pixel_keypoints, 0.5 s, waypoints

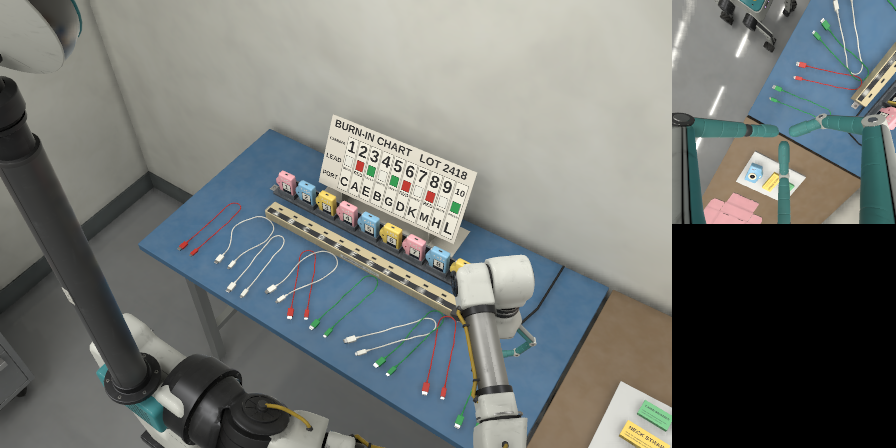R 321 288 1414, 4 66 75, 56 -64 53, 16, tips 0 -15 168, 12 7 168, -13 7 168. Base. Camera 2300, -4 -66 -75

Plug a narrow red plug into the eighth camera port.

R652689547640743543649721545t500500500i500500500m501499500
